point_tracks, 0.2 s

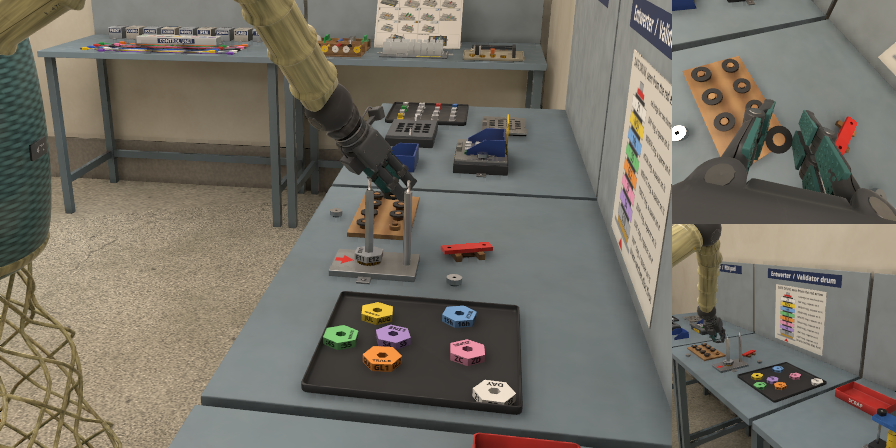R 116 -80 1534, 56 55 62, 57 29 -77, 35. Base. Camera 591, -1 -93 -36
0: (361.6, 144.0, 1.459)
1: (386.2, 178.3, 1.555)
2: (403.9, 185.4, 1.513)
base: (0.000, 0.000, 0.000)

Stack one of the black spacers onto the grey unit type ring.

0: (355.6, 125.3, 1.410)
1: (382.5, 163.0, 1.501)
2: (397.4, 168.7, 1.467)
base: (0.000, 0.000, 0.001)
